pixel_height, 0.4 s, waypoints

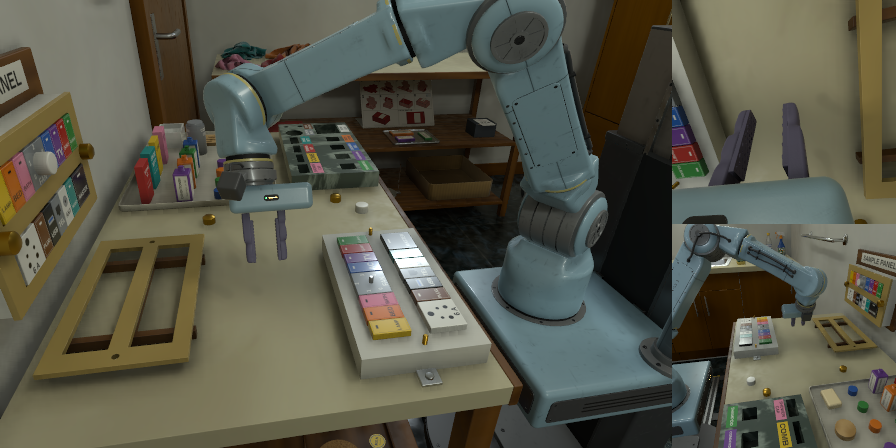R -98 321 498, 9 89 -44, -98 1 -19, 28. Camera 388, 1 48 87, 100 -2 0

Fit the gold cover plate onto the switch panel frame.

R184260060547500509501
